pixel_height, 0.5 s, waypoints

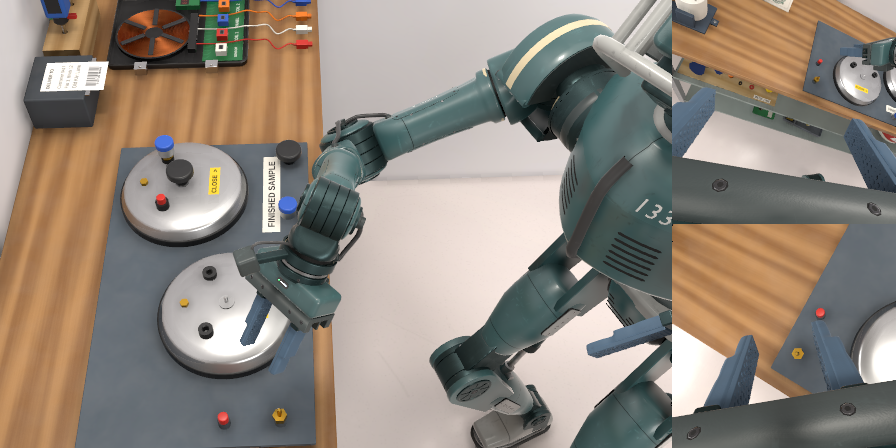R -89 915 501, -39 81 -43, -68 6 73, 47. L 254 689 314, -74 67 3, -12 -17 98, 110. Base. Camera 1123, 0 80 61, 100 0 0

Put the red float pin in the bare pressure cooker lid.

R216383150503544506500 L619411435 B500500500
